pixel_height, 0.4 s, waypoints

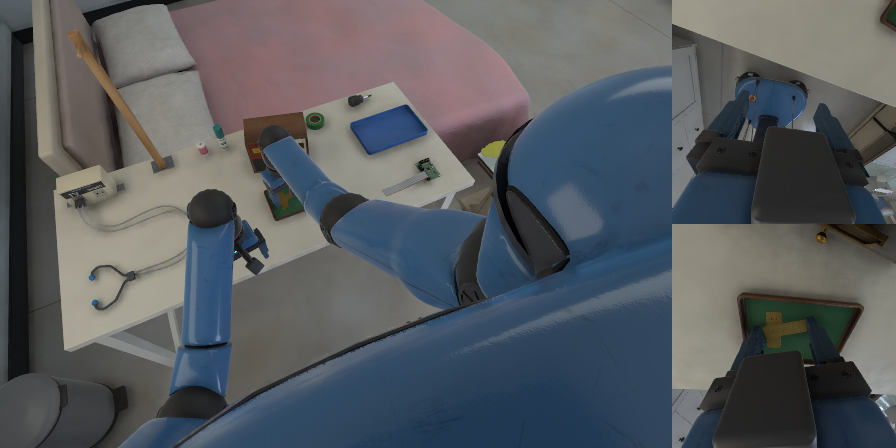R -143 820 566, -1 100 1, 77 0 63, 62. L -210 719 310, 0 100 0, 83 0 56, 94. Camera 837, 0 87 50, 100 0 0

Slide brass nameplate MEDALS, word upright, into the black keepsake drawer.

R284197012500500500499 L242262117
